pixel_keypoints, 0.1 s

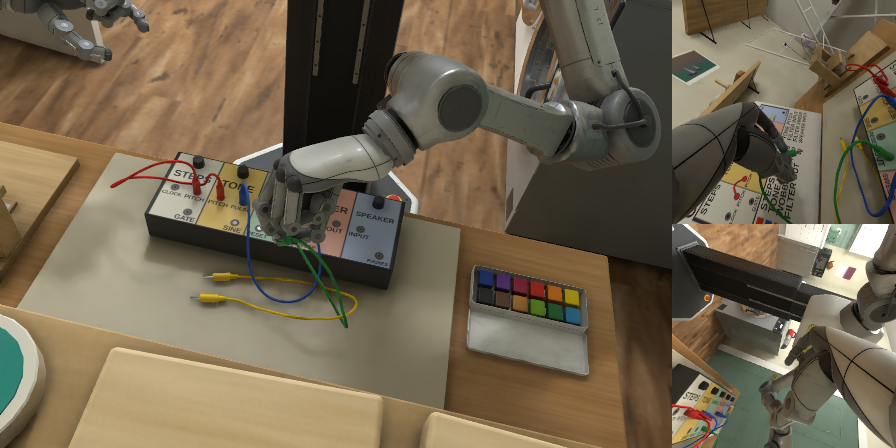R -282 -245 794, 80 59 8, 44 -68 59, 39, tips 13 13 128, 16 89 130, 6 47 80, -11 44 72. L -55 18 676, -34 85 41, 87 12 48, 0, tips 18 -41 123, 19 -61 124, 7 -48 67, -11 -47 60. Base. Camera 1466, 10 -62 -78

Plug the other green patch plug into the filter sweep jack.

R214145500274242500303209500 L488361527463509512447504515t500492497i501506497m500500500r500500500
